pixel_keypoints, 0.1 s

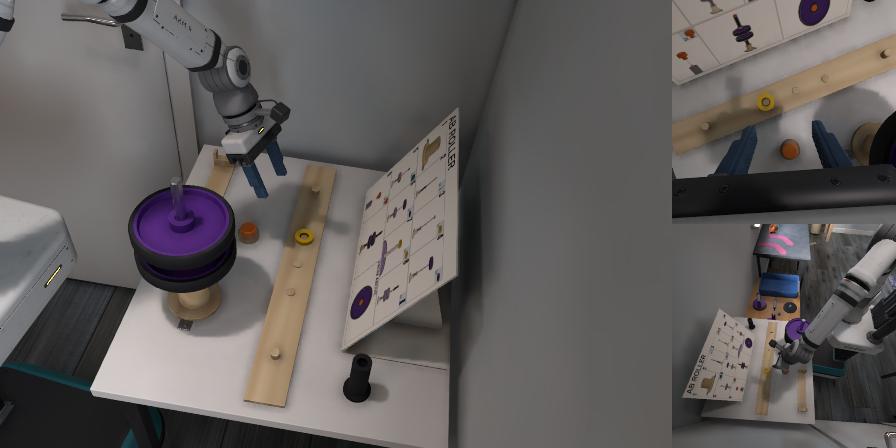R -121 -81 1119, 28 77 57, -43 63 -64, 60. Camera 952, 7 -68 -73

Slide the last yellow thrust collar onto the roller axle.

R430381534460439534442479535
